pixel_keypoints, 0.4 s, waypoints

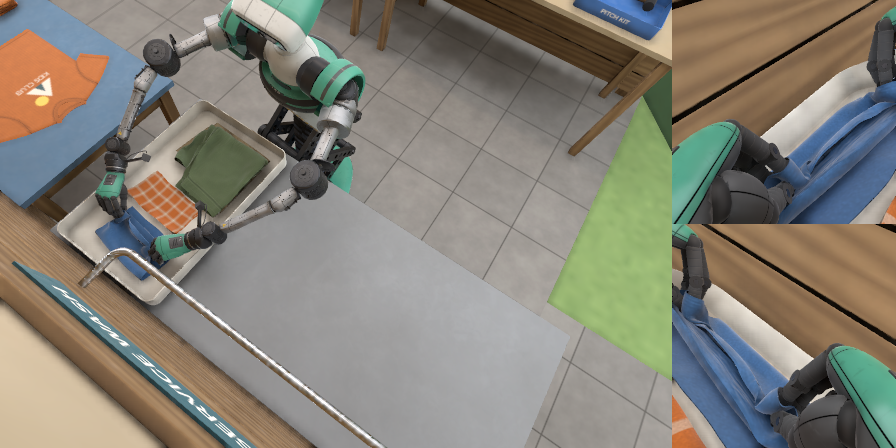R -713 -34 1283, 1 83 55, -11 55 -83, 0, tips 16 48 121, 21 55 126, 5 52 124, -12 48 122, -28 50 109. L -566 85 1233, -60 35 72, 76 -3 64, 0, tips 16 -53 119, 23 -57 126, 3 -52 124, -13 -49 122, -28 -51 110. Base. Camera 1234, 6 -41 -91

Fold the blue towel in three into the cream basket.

R274436500287480504282487498t504529482i499477489m499492496r500500500l500500500 L335524497328543497321543497t504477485i496524489m501508496l500500500 B500500500
